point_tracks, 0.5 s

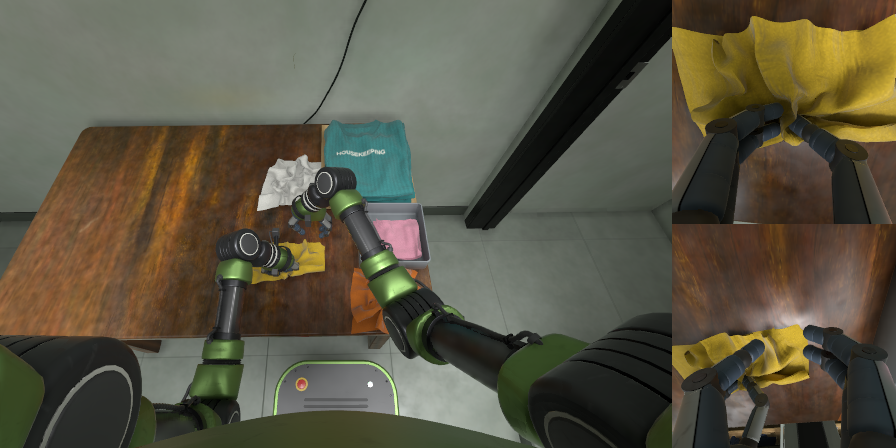R -70 21 900, 0 52 85, 100 0 0, 40, tips 0 -29 145, 12 28 146, -12 27 146. L -160 132 894, -6 35 93, 100 3 6, 5, tips 0 13 144, 12 -9 146, -12 -10 146. Base. Head 0 60. Camera 859, 0 -50 -87
0: (307.7, 207.2, 0.797)
1: (300.8, 230.3, 0.900)
2: (321.1, 230.3, 0.899)
3: (0.000, -0.029, 0.145)
4: (0.012, 0.028, 0.146)
5: (-0.012, 0.027, 0.146)
10: (275.2, 258.1, 0.782)
11: (284.5, 268.2, 0.895)
12: (275.8, 268.1, 0.894)
13: (0.000, 0.013, 0.144)
14: (0.012, -0.009, 0.146)
15: (-0.012, -0.010, 0.146)
base: (0.000, 0.000, 0.000)
head: (-0.001, 1.049)

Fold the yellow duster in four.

0: (307.7, 207.2, 0.797)
1: (300.7, 230.3, 0.900)
2: (321.2, 230.3, 0.899)
3: (0.000, -0.030, 0.145)
5: (-0.012, 0.028, 0.146)
10: (278.3, 258.3, 0.783)
11: (295.5, 268.5, 0.897)
12: (270.2, 268.1, 0.893)
13: (0.000, 0.039, 0.145)
14: (0.012, -0.029, 0.147)
15: (-0.012, -0.031, 0.146)
head: (0.002, 1.049)
